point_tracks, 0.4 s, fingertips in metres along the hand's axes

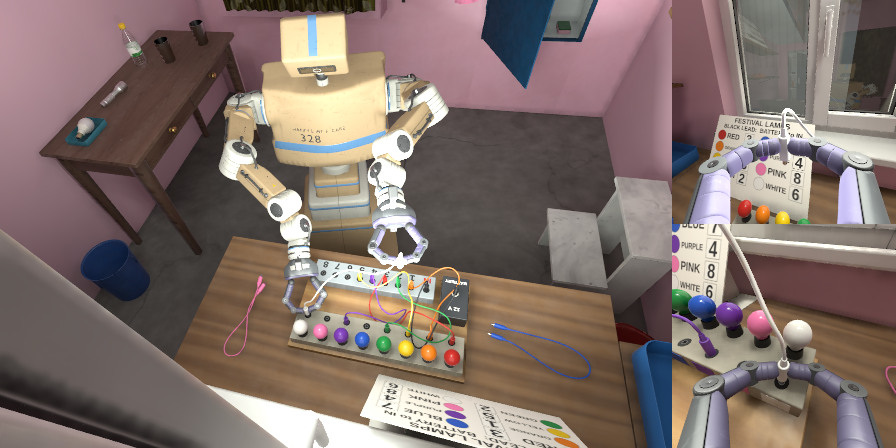R -79 239 1055, 14 97 -20, -99 14 0, 5, tips 0 -12 129, 0 10 130. L 129 80 784, 5 82 -57, -100 9 4, 5, tips 0 11 129, 0 -10 130. Base. Camera 1048, -10 -60 -80
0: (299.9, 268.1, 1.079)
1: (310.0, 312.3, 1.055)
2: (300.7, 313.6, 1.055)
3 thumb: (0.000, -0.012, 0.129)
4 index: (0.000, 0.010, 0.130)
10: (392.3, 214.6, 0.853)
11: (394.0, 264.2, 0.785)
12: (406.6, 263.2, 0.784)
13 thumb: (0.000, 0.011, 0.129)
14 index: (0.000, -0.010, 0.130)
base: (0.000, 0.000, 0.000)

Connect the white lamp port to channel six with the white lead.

0: (300.7, 270.1, 1.088)
1: (309.9, 314.1, 1.064)
2: (302.5, 315.2, 1.064)
3 thumb: (0.000, 0.005, 0.117)
4 index: (0.000, -0.017, 0.109)
10: (392.3, 214.4, 0.853)
11: (395.2, 263.9, 0.785)
12: (405.4, 263.1, 0.784)
13 thumb: (0.000, 0.004, 0.125)
14 index: (0.000, 0.002, 0.122)
